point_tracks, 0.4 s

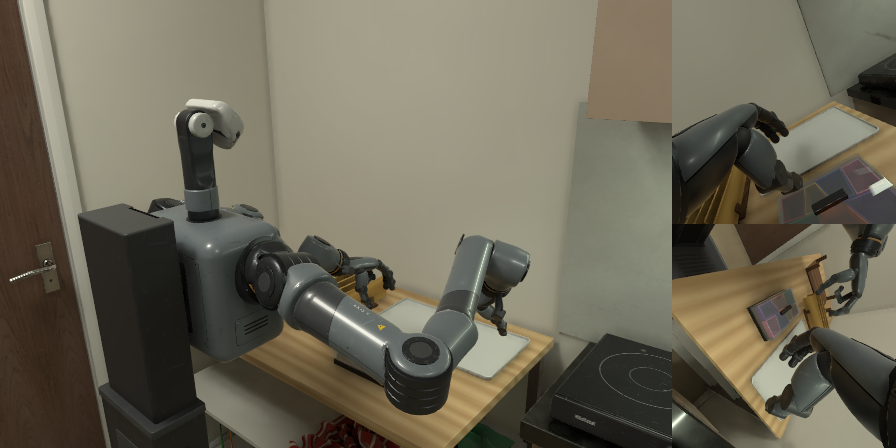R 324 228 1198, 46 72 53, -77 2 64, 60, tips 17 8 124, 27 85 125, 6 85 125, -13 40 66. L 107 174 1369, 40 84 36, -65 54 -54, 60, tips 17 -8 124, 27 -85 125, 6 -85 124, -13 -40 67. Base. Camera 795, -3 -95 -31
0: (465.5, 291.6, 1.135)
1: (501.2, 329.5, 1.172)
2: (466.9, 325.6, 1.224)
3: (0.017, 0.008, 0.124)
4: (0.027, 0.085, 0.125)
5: (0.006, 0.085, 0.125)
6: (-0.013, 0.040, 0.066)
10: (359.5, 253.4, 1.325)
11: (368.0, 302.9, 1.347)
12: (387.6, 283.4, 1.390)
13: (0.017, -0.008, 0.124)
14: (0.027, -0.085, 0.125)
15: (0.006, -0.085, 0.124)
16: (-0.013, -0.040, 0.067)
base: (0.000, 0.000, 0.000)

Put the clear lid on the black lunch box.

0: (465.2, 291.6, 1.135)
1: (501.0, 329.4, 1.172)
2: (466.6, 325.6, 1.224)
3: (0.017, 0.009, 0.124)
4: (0.027, 0.084, 0.125)
6: (-0.013, 0.041, 0.066)
10: (342.1, 244.1, 1.380)
11: (359.7, 288.7, 1.406)
12: (376.2, 266.2, 1.444)
13: (0.017, -0.008, 0.123)
16: (-0.013, -0.041, 0.066)
